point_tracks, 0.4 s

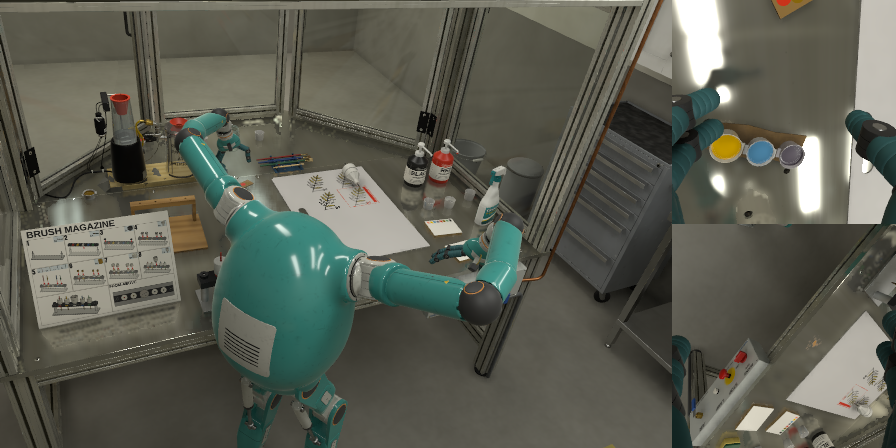R 338 137 1572, -41 56 72, -82 -58 -2, 126, tips 0 -75 146, 12 74 147, -12 74 147. L -401 -244 2235, 12 63 77, 94 -32 11, 86, tips 0 52 146, 12 -51 147, -12 -51 147. Base. Camera 1334, 11 -81 -58
0: (480.5, 249.3, 1.485)
1: (476.0, 286.3, 1.573)
2: (433.9, 256.5, 1.570)
3: (0.000, -0.075, 0.146)
4: (0.012, 0.074, 0.147)
5: (-0.012, 0.074, 0.147)
10: (226.8, 140.0, 2.143)
11: (247.6, 158.3, 2.241)
12: (222.3, 166.3, 2.229)
13: (0.000, 0.052, 0.146)
14: (0.012, -0.051, 0.147)
15: (-0.012, -0.051, 0.147)
base: (0.000, 0.000, 0.000)

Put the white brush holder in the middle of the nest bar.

0: (480.5, 249.3, 1.485)
1: (475.9, 286.3, 1.573)
2: (433.9, 256.5, 1.570)
10: (226.8, 140.0, 2.143)
11: (247.6, 158.2, 2.241)
12: (222.2, 166.3, 2.229)
15: (-0.012, -0.051, 0.146)
base: (0.109, -0.063, 0.008)
